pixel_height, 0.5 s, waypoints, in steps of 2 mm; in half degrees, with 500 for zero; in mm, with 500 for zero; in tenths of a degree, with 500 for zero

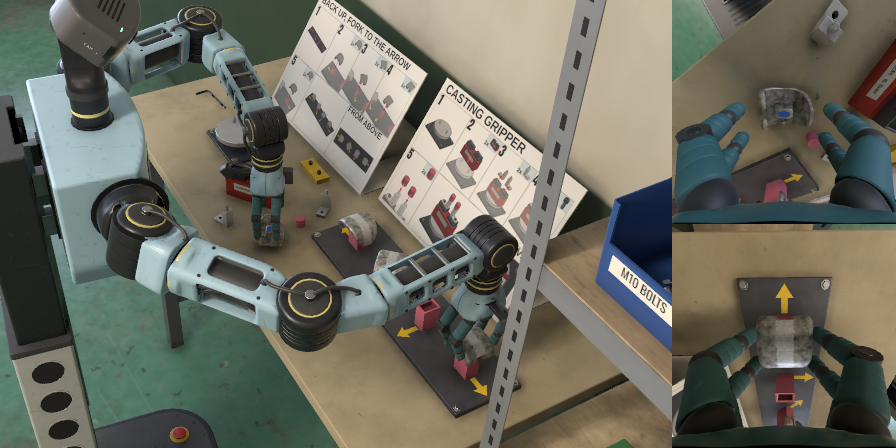R 261 1142 1041, 0 100 1, -87 0 -49, 51, tips 18 -33 130, 19 35 131, -19 34 131, -19 -31 131. L -103 1175 1390, 0 100 0, 4 0 100, 81, tips 19 49 131, 19 -48 131, -19 -49 131, -19 49 131. Base. Camera 2116, 2 65 76, 100 -3 0

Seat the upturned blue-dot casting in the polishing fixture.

R470342482498500500485t500523494i500463488m500464487r500536486 L268220464500500500501t500500500i500500500m500500500r500500500 B500500500
